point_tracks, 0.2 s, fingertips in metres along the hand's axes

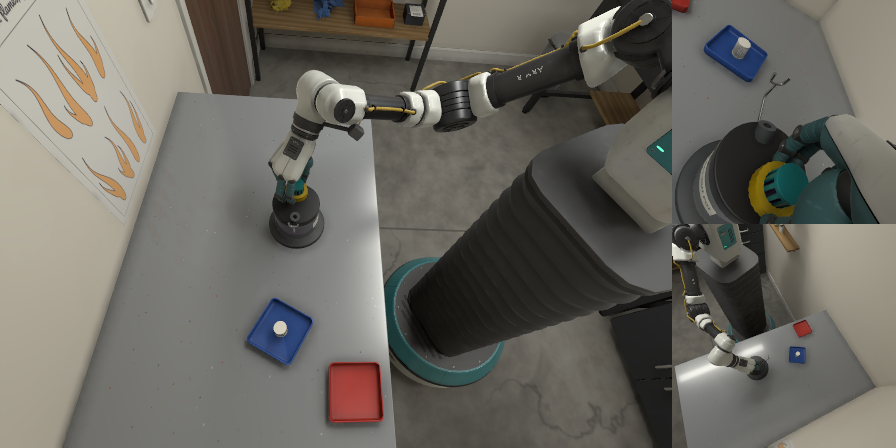R -93 -81 765, -9 47 88, -52 73 -44, 43, tips 13 17 124, 25 76 125, 6 75 125, -10 43 56, -22 42 50. Base. Camera 1605, 9 -47 -88
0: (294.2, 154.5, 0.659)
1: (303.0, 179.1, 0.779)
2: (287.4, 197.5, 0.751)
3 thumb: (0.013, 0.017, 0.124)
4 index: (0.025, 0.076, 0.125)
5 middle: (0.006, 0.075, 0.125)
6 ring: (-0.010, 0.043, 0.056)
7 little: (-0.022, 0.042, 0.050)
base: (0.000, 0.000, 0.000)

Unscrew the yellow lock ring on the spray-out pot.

0: (294.4, 155.4, 0.662)
1: (297.2, 180.4, 0.779)
2: (294.6, 197.4, 0.756)
3 thumb: (0.017, 0.046, 0.117)
4 index: (0.022, 0.061, 0.122)
5 middle: (0.006, 0.060, 0.121)
6 ring: (-0.010, 0.044, 0.056)
7 little: (-0.021, 0.042, 0.050)
